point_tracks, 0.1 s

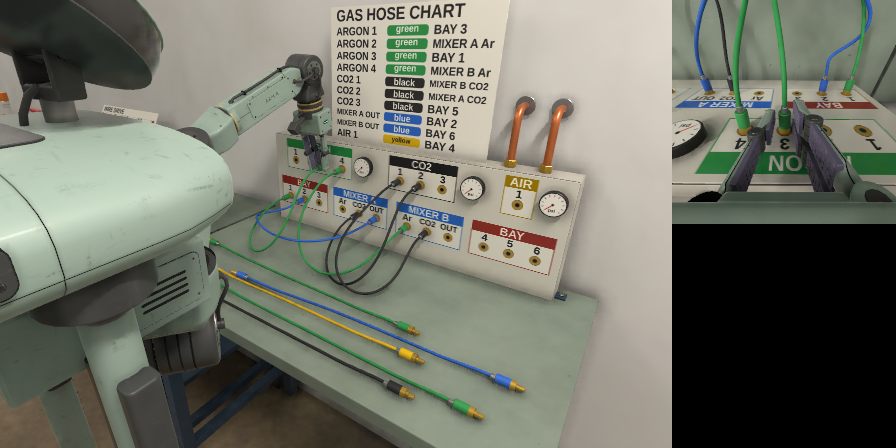R -43 -165 1112, 13 82 55, -80 -24 55, 22. Base. Camera 519, -1 -91 -41
0: (311.7, 119.3, 1.046)
1: (325.2, 163.3, 1.101)
2: (312.9, 160.9, 1.124)
base: (0.000, 0.000, 0.000)

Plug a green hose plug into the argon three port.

0: (311.2, 119.0, 1.045)
1: (325.3, 163.1, 1.099)
2: (312.0, 160.5, 1.124)
